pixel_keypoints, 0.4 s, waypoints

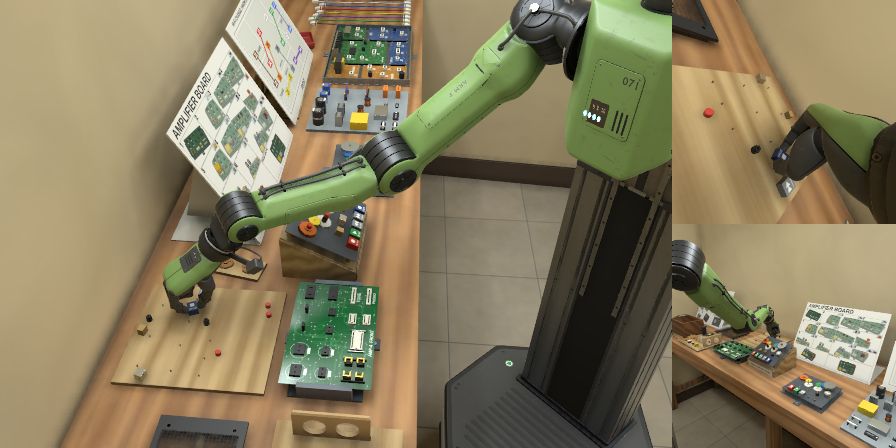R -262 149 1185, -7 63 78, -91 27 -30, 6, tips 16 32 124, 15 62 125, 7 44 71, -10 41 62. Base. Camera 894, -2 -77 -64

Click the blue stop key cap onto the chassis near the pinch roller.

R371585496363616502354626499t500502499i500497499m500500501r500499501 B500500500
